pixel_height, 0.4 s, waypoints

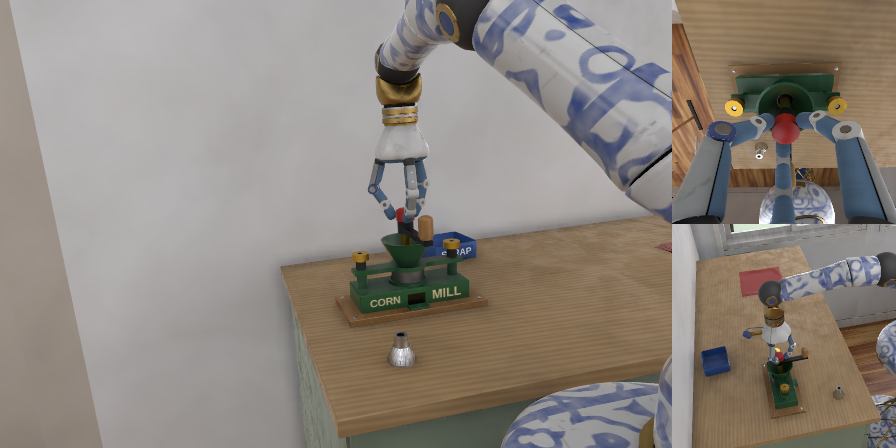R 104 197 871, 0 100 -1, 94 0 -33, 28, tips 0 -21 147, 21 12 146, -18 9 148. Base. Camera 369, -2 23 97, 100 8 0

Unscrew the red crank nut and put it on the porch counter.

R404210173501388501481t500517492i477487488m520490487 B500500500
